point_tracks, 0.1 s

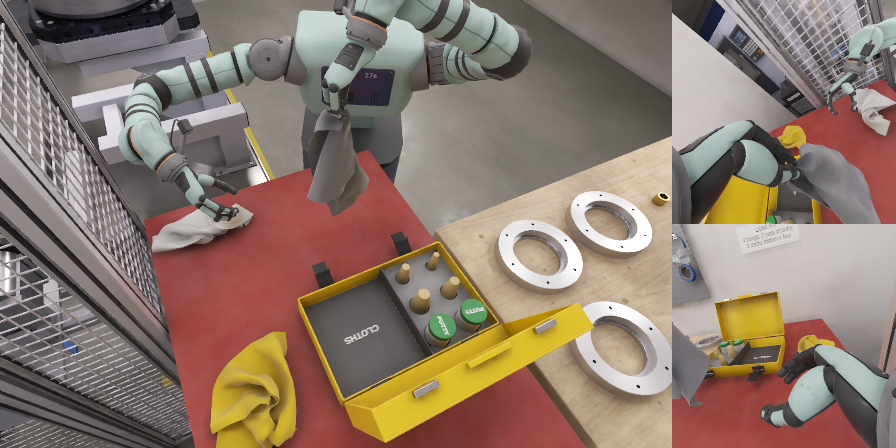R -214 -47 810, 79 24 57, 17 80 -58, 40, tips 13 13 104, 18 66 105, 4 66 105. L 3 -193 675, -3 59 81, 56 -66 50, 0, tips 14 -30 105, 17 -43 105, 3 -39 106. Base. Camera 792, 3 -59 -81
0: (171.5, 182.9, 0.742)
1: (230.9, 189.2, 0.827)
2: (231.6, 211.4, 0.792)
3: (0.013, 0.013, 0.104)
4: (0.018, 0.066, 0.105)
5: (0.004, 0.066, 0.105)
10: (339.3, 43.6, 0.578)
11: (340.1, 107.6, 0.680)
12: (333.6, 113.7, 0.670)
13: (0.014, -0.030, 0.105)
14: (0.017, -0.043, 0.105)
15: (0.003, -0.039, 0.106)
base: (0.000, 0.000, 0.000)

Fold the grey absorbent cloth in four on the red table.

0: (171.5, 183.0, 0.742)
1: (230.9, 189.3, 0.827)
2: (231.5, 211.5, 0.793)
3: (0.012, 0.013, 0.104)
4: (0.017, 0.066, 0.105)
5: (0.003, 0.066, 0.105)
10: (338.4, 45.9, 0.577)
11: (339.7, 109.9, 0.679)
12: (331.8, 115.2, 0.670)
13: (0.016, -0.061, 0.091)
14: (0.016, -0.025, 0.096)
15: (0.005, -0.029, 0.100)
